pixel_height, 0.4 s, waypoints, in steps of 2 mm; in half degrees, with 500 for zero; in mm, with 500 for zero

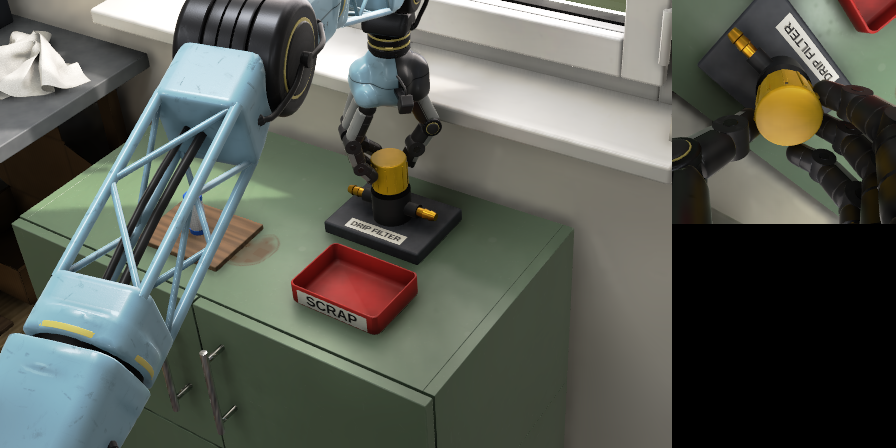R -5 895 1349, -7 100 -2, -98 -7 -16, 40, tips 0 -30 176, 30 32 179, 0 34 179, -30 14 174. Camera 1815, -6 60 80, 100 9 0

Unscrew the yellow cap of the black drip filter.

R387154461500501499503t500498500i500501500m500501500r500502500
